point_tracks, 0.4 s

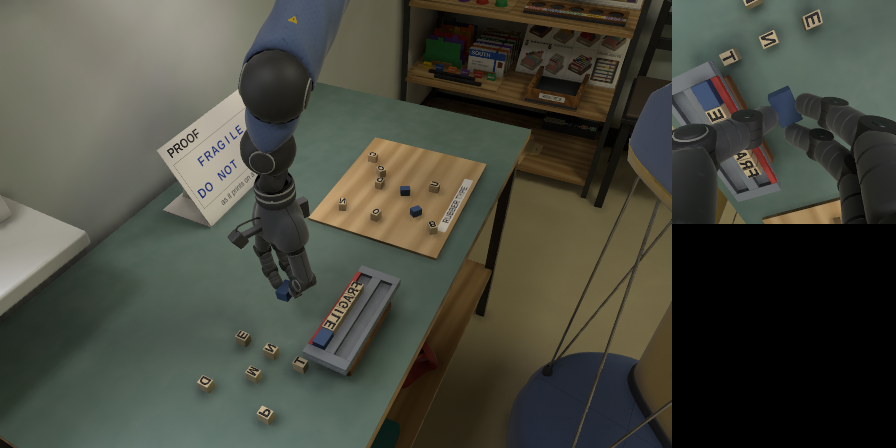R -78 97 917, 6 76 65, -58 -50 64, 10, tips 0 -17 176, 15 19 178, -15 11 175. Camera 797, -4 -75 -66
0: (280.1, 226.5, 0.839)
1: (293.6, 285.5, 0.907)
2: (284.3, 275.4, 0.926)
3: (0.000, -0.017, 0.176)
4: (0.015, 0.019, 0.178)
5: (-0.015, 0.011, 0.175)

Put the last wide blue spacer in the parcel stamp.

0: (342.0, 204.8, 0.874)
1: (351.5, 262.0, 0.944)
2: (344.8, 256.0, 0.957)
3: (0.000, -0.009, 0.172)
4: (0.015, 0.008, 0.174)
